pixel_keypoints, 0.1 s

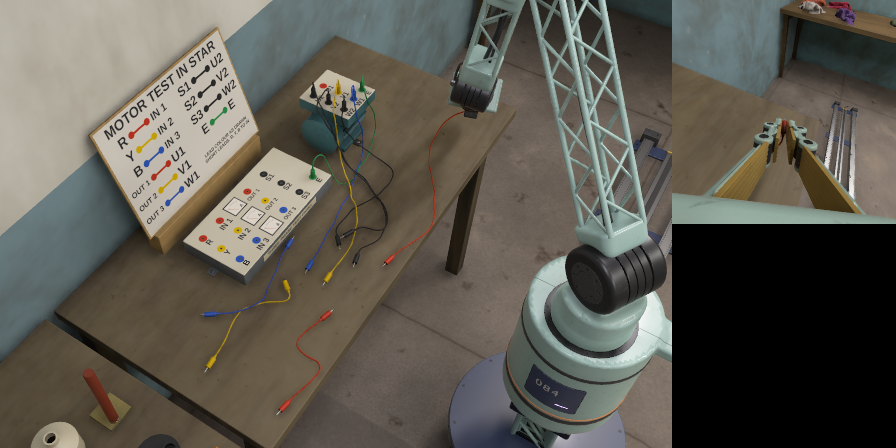R 377 -341 2021, 20 -11 97, 96 20 -18, 10. Base. Camera 2281, -1 -62 -78

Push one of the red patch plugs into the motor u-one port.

R618295488618299488625301489 B500500500
